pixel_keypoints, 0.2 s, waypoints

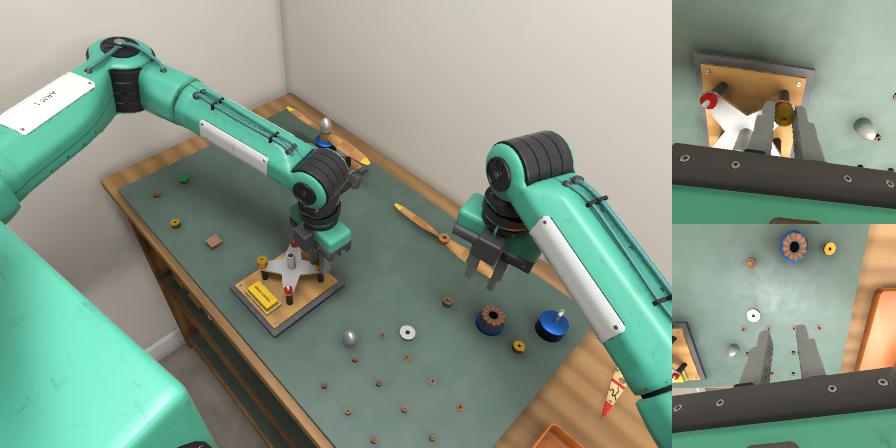R 215 75 682, -2 67 74, 78 47 -41, 25. L -29 71 855, -2 67 74, 64 57 -51, 19. Base. Camera 769, 1 -67 -74

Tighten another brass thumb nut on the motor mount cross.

R668492500631563500659586500 L483488500484561504483549497 B500500500
